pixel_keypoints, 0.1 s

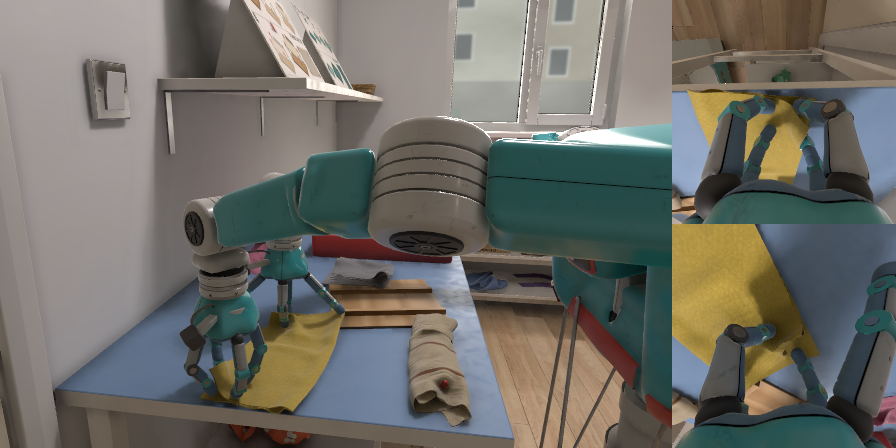R -87 159 816, 0 97 24, 0 -24 97, 29, tips 0 -21 123, 95 0 109, 0 21 123, -95 0 110. L -141 207 618, 0 97 24, -82 13 -55, 31, tips 0 23 123, 22 0 123, 0 -22 123, -22 0 123. Base. Camera 371, 0 -97 -24

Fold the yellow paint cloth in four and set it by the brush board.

R448536500448644496451624504t500496500m500504500r499500499 L387605500371742497413722503t500504500i505500500m500495500r495500500 B500500500
